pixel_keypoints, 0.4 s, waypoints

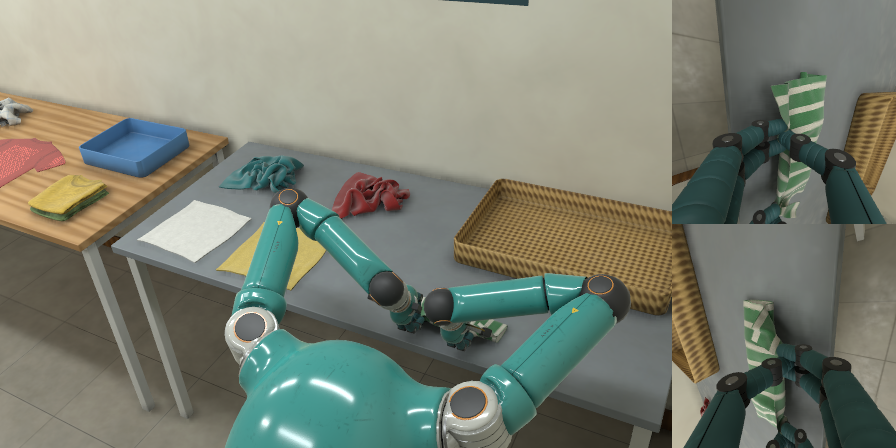R 295 251 1543, 36 37 86, -36 90 -24, 0, tips 0 3 141, 12 0 143, -12 0 144. L 191 220 1604, 37 36 86, 35 -91 23, 0, tips 0 2 142, 12 -5 145, -12 -4 144. Base. Camera 1153, -10 -82 -56

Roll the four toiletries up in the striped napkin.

R615649499627661499625673499t500514491i500490494m500488493 L564621500579634500577646500t500483489i500515493m500512494
